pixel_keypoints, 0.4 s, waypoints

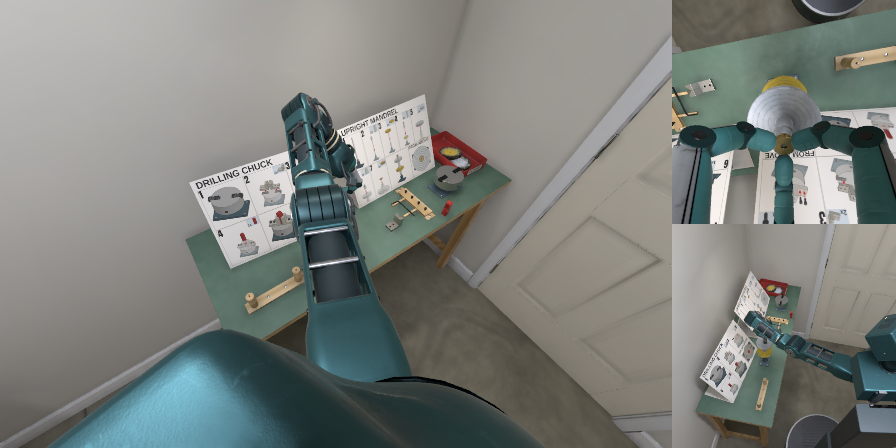R -1 -84 769, 1 61 79, -99 -8 7, 19, tips 0 -18 135, 15 9 136, -16 9 135. Base. Head 46 52. Camera 825, 0 -61 -79

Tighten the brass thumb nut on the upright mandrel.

R499402503506449515492459490t500496500i503502500m497502500 B500500500
